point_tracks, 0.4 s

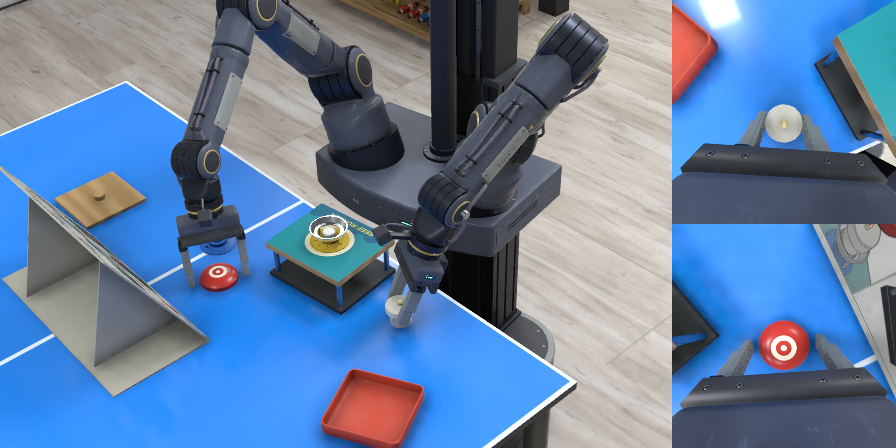R -218 92 1966, 14 92 37, -97 21 -16, 90. L 109 139 1824, -30 80 52, -20 -58 79, 50. Camera 1313, -7 -80 -60
0: (205.4, 213.0, 1.922)
1: (246.3, 266.6, 1.975)
2: (187.9, 279.4, 1.957)
10: (422.5, 249.1, 1.762)
11: (393.6, 291.4, 1.852)
12: (403.8, 317.7, 1.797)

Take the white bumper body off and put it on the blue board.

0: (205.6, 212.9, 1.922)
1: (246.4, 266.5, 1.975)
2: (187.9, 279.3, 1.957)
10: (422.5, 251.8, 1.766)
11: (392.1, 290.3, 1.863)
12: (405.3, 324.1, 1.792)
